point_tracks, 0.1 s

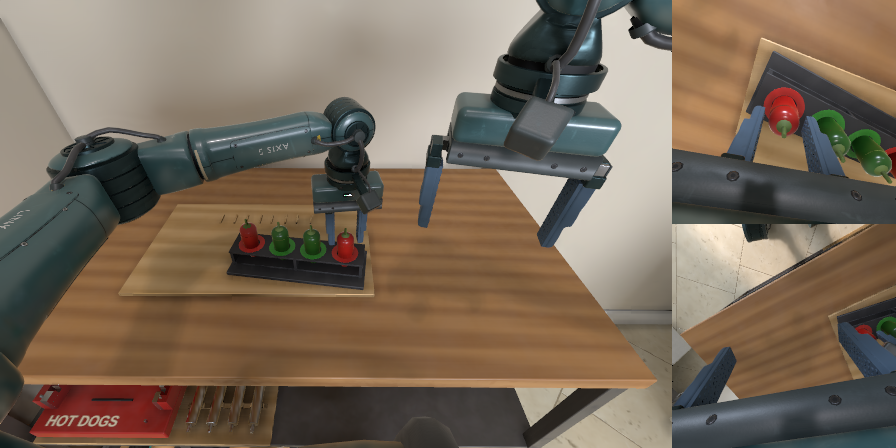R 154 -1 319, 0 76 65, -97 -16 19, 110. L 18 22 562, 0 77 64, -99 7 -8, 41. Base. Camera 478, 0 -76 -65
0: (531.7, 104.5, 0.241)
1: (552.9, 232.2, 0.306)
2: (419.8, 211.8, 0.331)
10: (345.9, 178.4, 0.485)
11: (327.9, 236.2, 0.559)
12: (361.1, 233.6, 0.564)
base: (0.000, 0.000, 0.000)

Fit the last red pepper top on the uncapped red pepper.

0: (531.8, 104.3, 0.241)
1: (553.0, 232.1, 0.306)
2: (419.8, 211.7, 0.331)
10: (345.9, 178.2, 0.485)
11: (324.8, 236.4, 0.558)
12: (364.1, 233.3, 0.565)
